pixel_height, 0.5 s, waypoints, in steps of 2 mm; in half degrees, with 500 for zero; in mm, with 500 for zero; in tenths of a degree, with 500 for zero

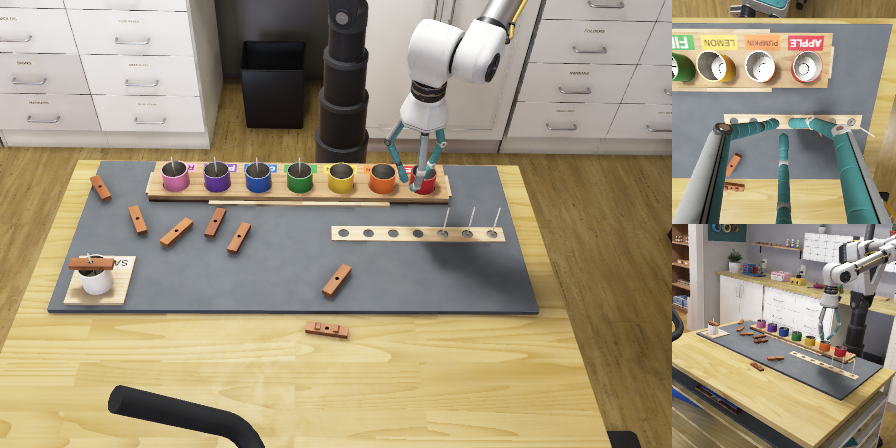R 178 824 909, 0 100 0, 88 1 -48, 17, tips 0 -15 200, 13 7 200, -13 7 199. Base. Camera 1818, 2 72 69, 100 -3 0

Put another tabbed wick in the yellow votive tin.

R450199487499500500500t500500500i500500500m499501500 B500500500
